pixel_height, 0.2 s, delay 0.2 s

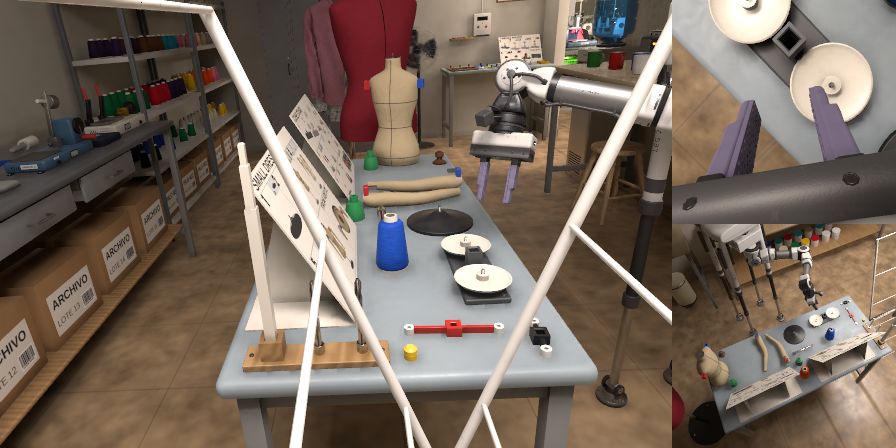R 281 327 875, -23 92 -32, -83 -1 56, 40. Base. Camera 467, -3 38 92, 100 8 0

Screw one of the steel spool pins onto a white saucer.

R493195140 B538513500
